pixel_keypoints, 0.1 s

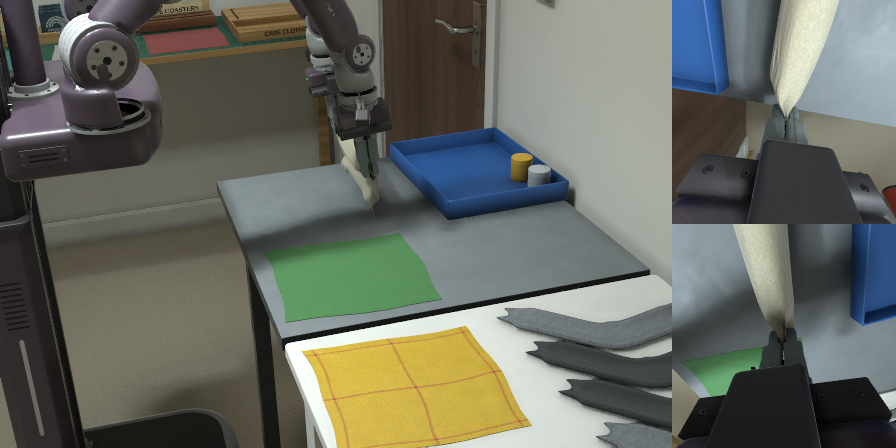R 61 -102 1725, 15 88 45, 96 -23 14, 7. L 6 -208 1951, 16 88 45, -96 24 -13, 6. Base. Camera 766, -5 -90 -43

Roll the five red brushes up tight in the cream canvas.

R524322499525416499542410499 L494263499496349499510344499 B500500500
